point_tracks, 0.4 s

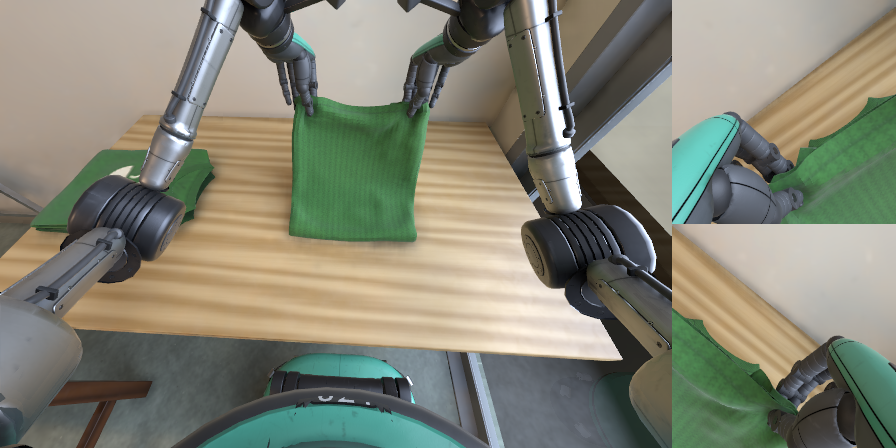R 150 -231 452, -9 62 78, -7 -78 62, 1, tips 16 40 122, 20 56 125, 5 56 125, -13 50 122, -28 51 109. L -54 -240 458, 10 63 77, -15 78 -61, 0, tips 16 -37 124, 22 -52 126, 5 -52 126, -13 -47 122, -28 -49 109. Base. Head 3 46. Camera 1248, -1 -57 -82
0: (435.7, 31.8, 0.358)
1: (411.0, 110.8, 0.445)
2: (408.2, 106.0, 0.458)
3: (0.016, 0.040, 0.122)
4: (0.020, 0.056, 0.125)
5: (0.005, 0.056, 0.125)
6: (-0.013, 0.050, 0.122)
7: (-0.028, 0.051, 0.109)
10: (294.7, 29.4, 0.365)
11: (307.6, 107.7, 0.452)
12: (309.9, 103.1, 0.464)
13: (0.016, -0.037, 0.124)
14: (0.022, -0.052, 0.126)
15: (0.005, -0.052, 0.126)
16: (-0.013, -0.047, 0.122)
17: (-0.028, -0.049, 0.109)
base: (0.000, 0.000, 0.000)
head: (0.051, 0.798)

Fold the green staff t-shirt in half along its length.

0: (445.7, 15.7, 0.322)
1: (417.3, 105.9, 0.406)
2: (413.9, 101.3, 0.419)
3: (0.021, 0.076, 0.101)
4: (0.019, 0.034, 0.114)
5: (0.005, 0.044, 0.119)
10: (289.6, 13.5, 0.329)
11: (304.5, 102.6, 0.413)
12: (307.1, 98.1, 0.426)
13: (0.021, -0.078, 0.101)
14: (0.018, -0.025, 0.112)
15: (0.005, -0.037, 0.118)
